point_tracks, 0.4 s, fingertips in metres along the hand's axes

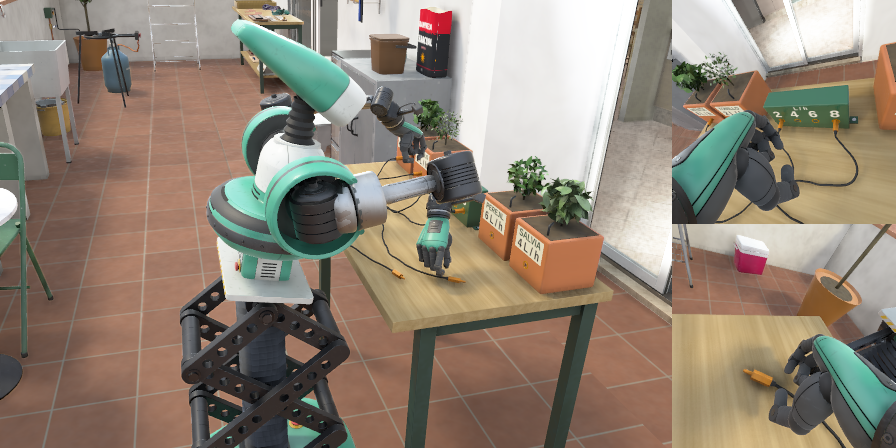R 272 122 1503, 17 93 32, -42 37 -83, 12, tips 17 28 106, 17 66 108, 7 44 74, -10 40 66, -21 39 59. L 231 -179 1747, 13 95 28, -65 30 -70, 12, tips 18 -28 107, 17 -66 108, 7 -43 75, -10 -40 66, -21 -39 59. Base. Camera 758, 1 -91 -42
0: (437.4, 227.3, 1.464)
1: (444.7, 268.9, 1.516)
2: (441.2, 274.4, 1.490)
3 thumb: (0.017, 0.028, 0.106)
4 index: (0.017, 0.066, 0.108)
5 middle: (0.007, 0.044, 0.074)
6 ring: (-0.010, 0.040, 0.066)
7 little: (-0.021, 0.039, 0.059)
10: (410.0, 120.9, 1.713)
11: (410.9, 163.1, 1.736)
12: (417.0, 160.6, 1.758)
13 thumb: (0.018, -0.028, 0.107)
14 index: (0.017, -0.066, 0.108)
15 middle: (0.007, -0.043, 0.075)
16 ring: (-0.010, -0.040, 0.066)
17 little: (-0.021, -0.039, 0.059)
base: (0.000, 0.000, 0.000)

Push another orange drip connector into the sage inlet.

0: (439.8, 231.0, 1.464)
1: (446.7, 272.1, 1.518)
2: (444.0, 277.8, 1.490)
4 index: (0.018, 0.067, 0.107)
10: (409.9, 120.9, 1.713)
11: (410.8, 163.1, 1.735)
12: (417.0, 160.6, 1.758)
13 thumb: (0.018, -0.027, 0.106)
14 index: (0.017, -0.067, 0.108)
15 middle: (0.007, -0.043, 0.074)
17 little: (-0.022, -0.039, 0.059)
